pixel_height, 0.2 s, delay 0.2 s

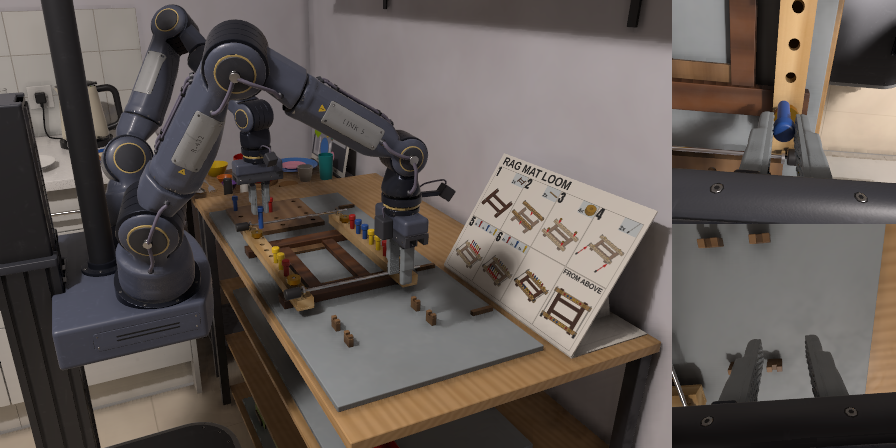R 109 491 964, 0 100 0, 41 0 -91, 35. L -189 503 1333, 0 100 0, -92 0 -40, 17. Base. Camera 645, -1 38 93, 100 1 0

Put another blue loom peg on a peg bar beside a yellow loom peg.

R399271153 L268222136499500500496 B500500500
